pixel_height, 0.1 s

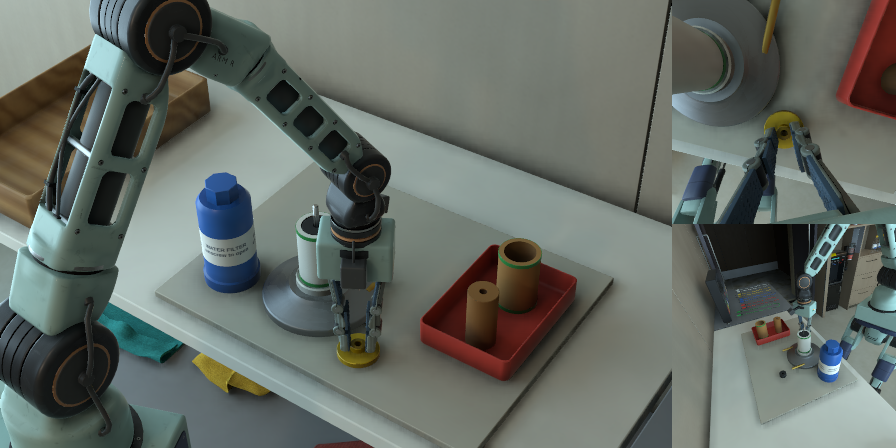R -12 1070 1071, -1 100 -1, 100 1 -10, 21. Base. Camera 1116, -2 63 77, 100 4 0

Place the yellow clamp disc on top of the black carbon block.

R357324065500500500479 B500500500
